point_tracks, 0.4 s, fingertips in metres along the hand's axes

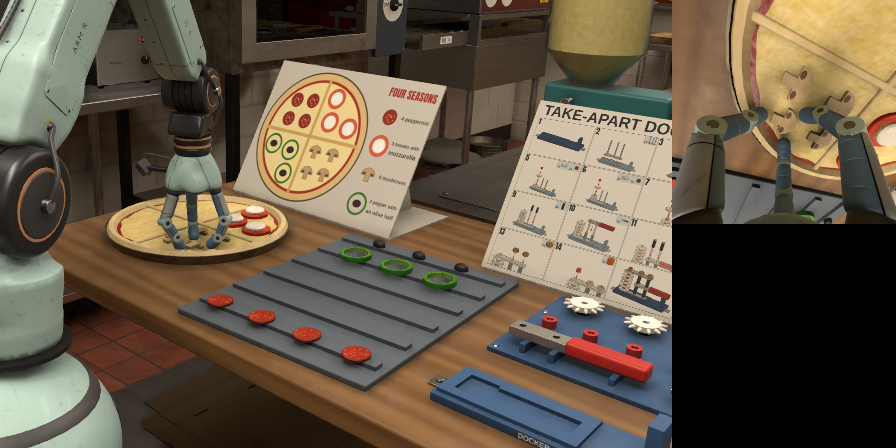R -236 25 1337, -3 94 34, 71 -22 67, 41, tips 0 -30 146, 24 14 147, -24 14 146. Base. Camera 500, 3 -94 -33
0: (192.4, 168.8, 1.296)
1: (179.0, 242.0, 1.316)
2: (209.2, 233.7, 1.357)
3 thumb: (0.000, -0.030, 0.146)
4 index: (0.024, 0.014, 0.147)
5 middle: (-0.024, 0.014, 0.146)
base: (0.000, 0.000, 0.000)

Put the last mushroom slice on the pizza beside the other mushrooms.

0: (194.5, 157.2, 1.264)
1: (177.6, 233.4, 1.279)
2: (214.5, 223.4, 1.329)
3 thumb: (0.000, -0.035, 0.147)
4 index: (0.030, 0.017, 0.147)
5 middle: (-0.030, 0.017, 0.147)
